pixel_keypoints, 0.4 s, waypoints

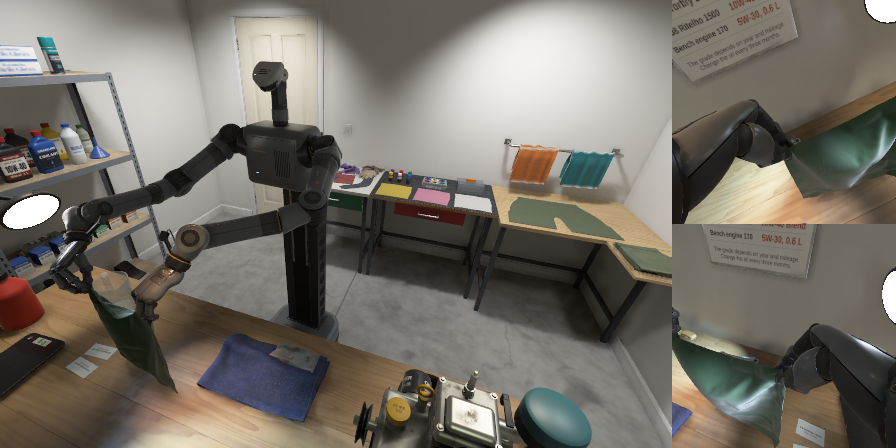R -706 179 847, 43 88 19, -33 35 -88, 0, tips 17 42 123, 24 52 125, 6 49 125, -13 48 121. L -489 223 780, -35 82 45, 34 -34 88, 0, tips 14 -42 124, 24 -49 125, 6 -52 126, -13 -48 121. Base. Camera 924, 2 -87 -49

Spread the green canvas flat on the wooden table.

R223540494252593494244599493t506536480i498475488m500487493r499501500 L313578494314625497305635488t508462479i498522489m500513493r499500500 B500500500
